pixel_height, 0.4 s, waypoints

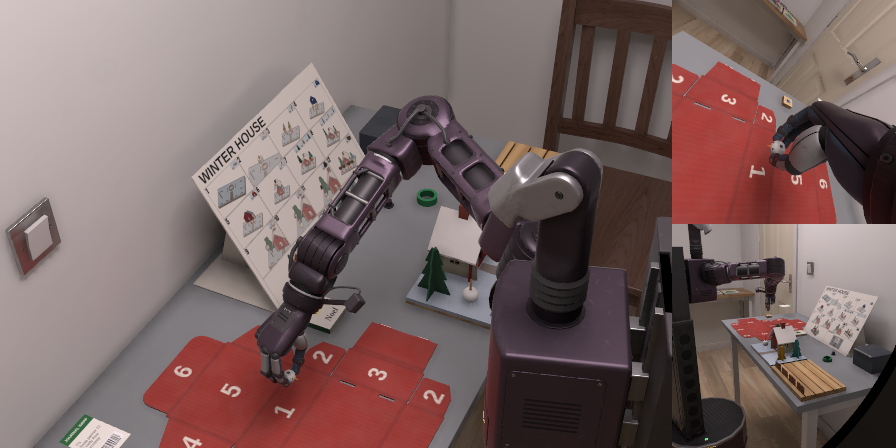R -130 1129 1027, 0 100 -4, -74 -3 -67, 13, tips 12 24 104, 21 49 106, 5 49 105, -8 34 51, -18 34 46. Base. Camera 1242, -3 63 78, 100 5 0

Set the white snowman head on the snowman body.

R289376115500498500487t501506499i499497499m500497499r500500500l500500500 B500500500
